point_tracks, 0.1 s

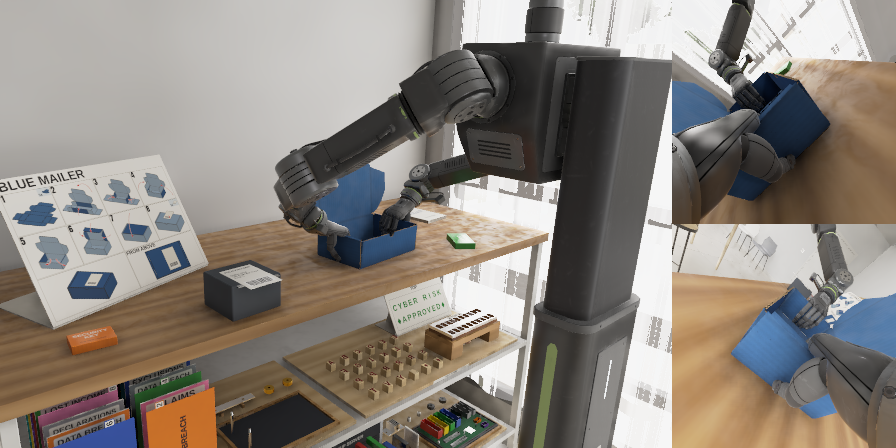R 170 42 1584, -17 97 17, -69 1 -72, 3, tips 13 32 102, 16 48 104, 4 49 103, -10 51 101, -24 54 92. L 11 86 1425, 11 92 39, -76 33 -56, 4, tips 13 -34 102, 17 -51 105, 3 -50 104, -10 -49 102, -24 -52 91. Base. Camera 487, 2 -96 -27
0: (402.2, 196.4, 1.564)
1: (396.9, 237.4, 1.592)
2: (391.8, 237.6, 1.575)
3: (0.013, 0.032, 0.102)
4: (0.016, 0.048, 0.104)
5: (0.004, 0.049, 0.103)
6: (-0.010, 0.051, 0.101)
7: (-0.024, 0.054, 0.092)
10: (333.8, 213.5, 1.379)
11: (335.6, 258.2, 1.418)
12: (342.7, 254.8, 1.432)
13: (0.013, -0.034, 0.102)
14: (0.017, -0.051, 0.105)
15: (0.003, -0.050, 0.104)
16: (-0.010, -0.049, 0.102)
17: (-0.024, -0.052, 0.091)
base: (0.000, 0.000, 0.000)

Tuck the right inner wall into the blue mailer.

0: (401.5, 203.2, 1.570)
1: (396.3, 244.3, 1.593)
2: (391.9, 244.4, 1.579)
3: (0.017, 0.059, 0.088)
4: (0.016, 0.035, 0.098)
5: (0.004, 0.044, 0.101)
7: (-0.023, 0.052, 0.091)
10: (332.6, 218.3, 1.376)
11: (335.7, 262.4, 1.418)
12: (341.6, 259.4, 1.429)
13: (0.015, -0.044, 0.098)
14: (0.017, -0.043, 0.102)
15: (0.003, -0.046, 0.102)
16: (-0.010, -0.047, 0.101)
17: (-0.023, -0.051, 0.091)
